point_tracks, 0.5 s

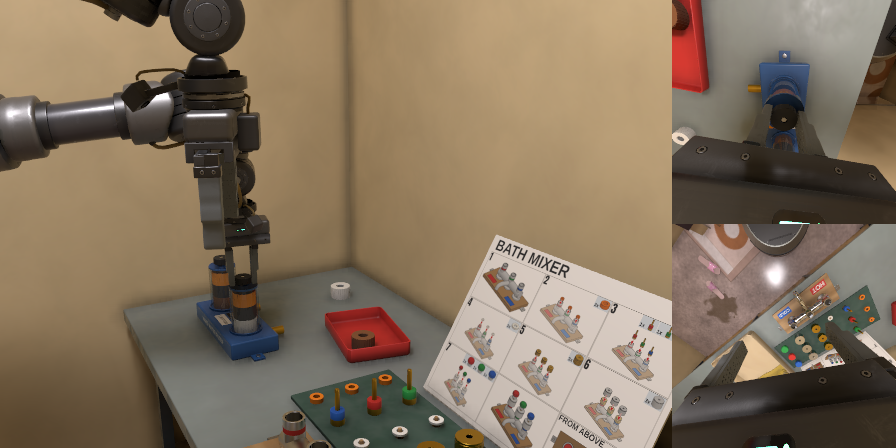R -122 -3 743, 2 96 27, -3 -27 96, 110. L -185 107 1382, 2 96 28, -97 9 -23, 33. Base. Camera 623, -2 -96 -27
0: (213.5, 106.8, 0.710)
1: (212.6, 237.4, 0.681)
2: (228.3, 204.8, 0.806)
10: (238.3, 218.8, 1.349)
11: (228.5, 278.3, 1.375)
12: (255.1, 275.5, 1.388)
base: (0.000, 0.000, 0.000)

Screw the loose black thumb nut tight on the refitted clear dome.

0: (213.8, 106.5, 0.711)
1: (213.0, 237.0, 0.681)
2: (228.7, 204.4, 0.806)
10: (238.9, 218.8, 1.349)
11: (236.0, 273.8, 1.400)
12: (248.3, 280.0, 1.364)
